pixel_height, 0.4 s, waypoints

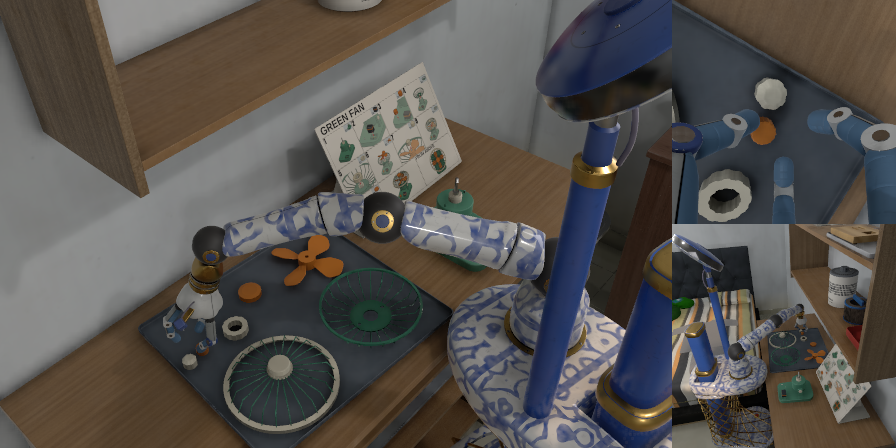R -349 1133 974, -30 95 -8, -65 -15 74, 45, tips 0 -31 147, 26 15 146, -27 15 146. Base. Camera 1190, -3 65 76, 100 4 0

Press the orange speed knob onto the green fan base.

R196344027500500498499t500500500i500500499m500500500 B500500500
